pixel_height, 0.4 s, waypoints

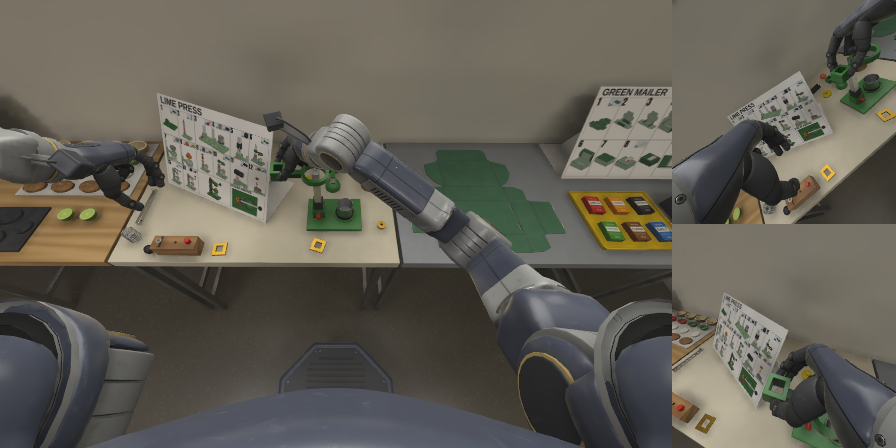R -126 423 416, -57 82 -3, -6 0 100, 31, tips 15 23 124, 24 69 125, 7 69 125, -10 42 56, -22 42 51. L -359 367 299, 1 100 0, -17 0 -98, 42, tips 15 -19 124, 24 -75 125, 6 -75 125, -10 -41 66, -22 -39 60. Base. Head 0 58. Camera 701, 0 85 53, 100 0 0

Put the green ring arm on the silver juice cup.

R315153274500507498485t502523494i499489497m499488496r500500500l500500500 L145192334500500500499t500500500i500501500r500500500l501500500 B500500500
